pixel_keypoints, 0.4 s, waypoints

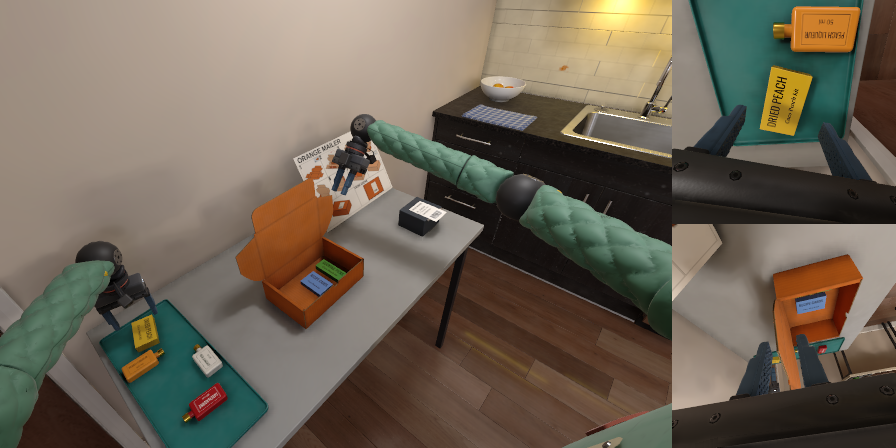R 12 -112 1112, -37 92 12, 75 37 -55, 29. L -536 248 913, 4 79 61, -85 34 -39, 83. Base. Camera 816, -4 -79 -61

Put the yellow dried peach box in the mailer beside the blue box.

R517395501 L292617545289672544328646541 B500500500
